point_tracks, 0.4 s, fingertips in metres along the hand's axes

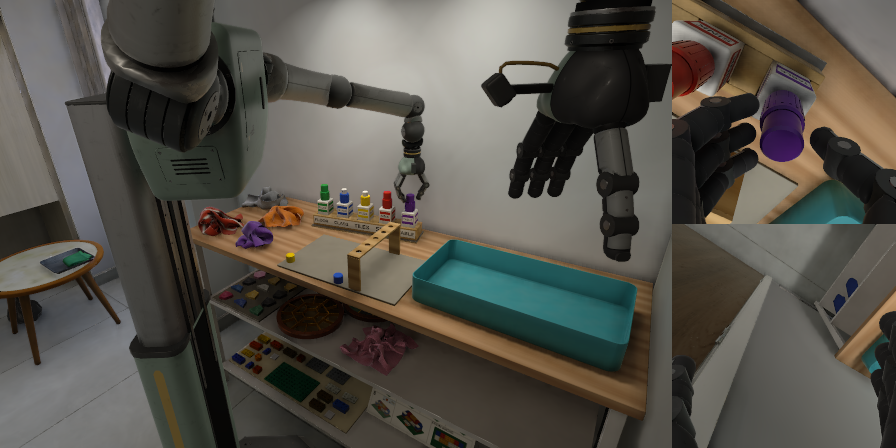R 234 -16 398, 5 91 41, 0 -41 91, 126, tips 0 -75 145, 23 74 147, 0 74 147, -23 74 147. L 270 -101 1439, 5 92 40, 100 -3 -5, 39, tips 0 28 145, 23 -26 146, 0 -28 146, -23 -26 146. Base. Camera 670, -5 -91 -41
0: (595.6, 79.6, 0.349)
1: (616.1, 239.2, 0.332)
2: (535.5, 183.4, 0.465)
3 thumb: (0.000, -0.075, 0.145)
4 index: (0.023, 0.074, 0.147)
5 middle: (0.000, 0.074, 0.147)
6 ring: (-0.023, 0.074, 0.147)
10: (410.8, 162.5, 1.391)
11: (417.9, 194.7, 1.437)
12: (401.6, 195.2, 1.440)
13 thumb: (0.000, 0.028, 0.145)
14 index: (0.023, -0.026, 0.146)
15 middle: (0.000, -0.028, 0.146)
16 ring: (-0.023, -0.026, 0.146)
base: (0.000, 0.000, 0.000)

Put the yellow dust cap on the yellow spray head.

0: (595.7, 79.7, 0.349)
1: (616.4, 239.3, 0.332)
2: (535.7, 183.4, 0.465)
10: (407.2, 156.1, 1.376)
11: (414.5, 188.8, 1.423)
12: (398.1, 189.4, 1.425)
13 thumb: (0.000, 0.029, 0.145)
14 index: (0.023, -0.027, 0.146)
16 ring: (-0.023, -0.027, 0.147)
